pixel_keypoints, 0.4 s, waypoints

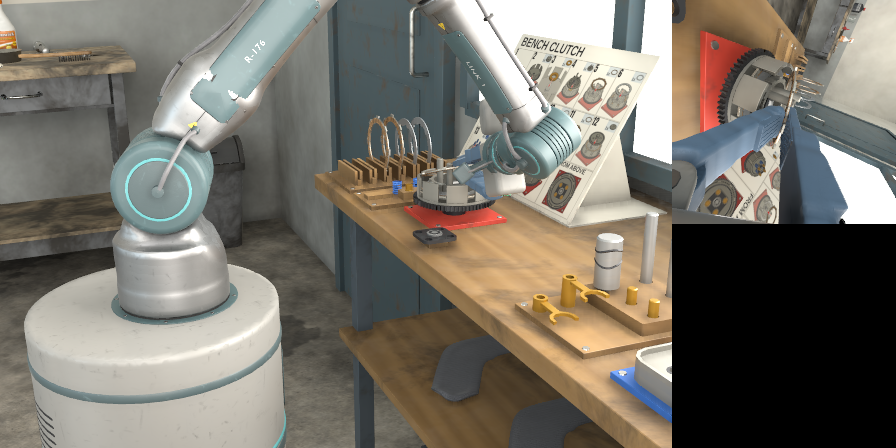R 211 -95 1379, -28 6 96, -14 -99 2, 2. Base. Camera 437, -3 -95 -31

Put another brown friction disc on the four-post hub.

R662398497629427497626398498 B500500500
